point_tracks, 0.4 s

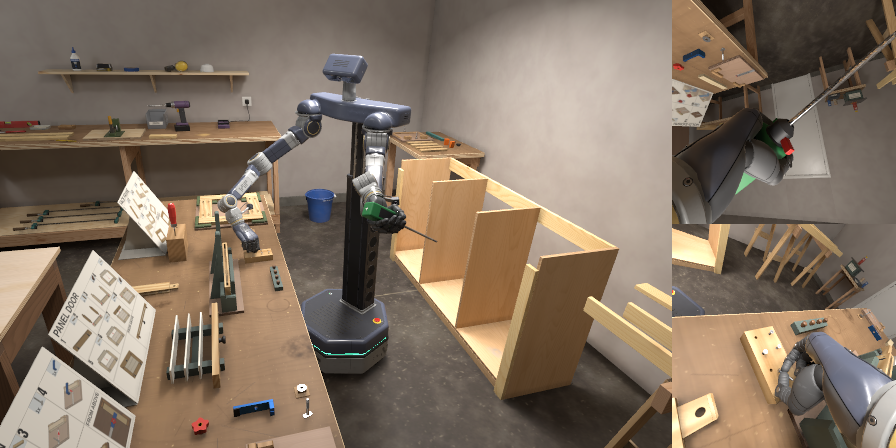R -371 126 1816, -3 91 42, 80 27 -53, 0, tips 18 39 106, 19 53 107, 6 44 65, -10 40 59, -21 40 53. L 181 -8 1140, 49 2 -87, 23 -97 10, 0, tips 16 -36 120, 20 -50 122, 5 -43 120, -12 -44 119, -29 -57 109. Base. Camera 924, 3 -91 -42
0: (248.7, 227.1, 1.766)
1: (248.7, 251.2, 1.822)
2: (251.9, 252.6, 1.811)
3: (0.018, 0.039, 0.106)
4: (0.019, 0.053, 0.107)
5: (0.006, 0.044, 0.065)
6: (-0.010, 0.040, 0.059)
7: (-0.021, 0.040, 0.053)
10: (376.0, 219.4, 1.245)
11: (401.8, 216.5, 1.141)
12: (400.2, 223.5, 1.139)
13: (0.016, -0.036, 0.120)
14: (0.020, -0.050, 0.122)
15: (0.005, -0.043, 0.120)
16: (-0.012, -0.044, 0.119)
17: (-0.029, -0.057, 0.109)
base: (0.000, 0.000, 0.000)

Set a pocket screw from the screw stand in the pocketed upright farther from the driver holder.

0: (248.6, 224.5, 1.760)
1: (248.6, 248.8, 1.816)
2: (251.8, 250.2, 1.806)
3: (0.018, 0.041, 0.105)
4: (0.020, 0.050, 0.106)
5: (0.006, 0.045, 0.065)
6: (-0.010, 0.042, 0.057)
7: (-0.021, 0.041, 0.052)
10: (376.1, 219.1, 1.244)
11: (402.0, 216.3, 1.141)
12: (400.4, 223.3, 1.138)
13: (0.014, -0.059, 0.111)
14: (0.020, -0.035, 0.116)
15: (0.005, -0.043, 0.119)
16: (-0.012, -0.045, 0.120)
17: (-0.028, -0.054, 0.108)
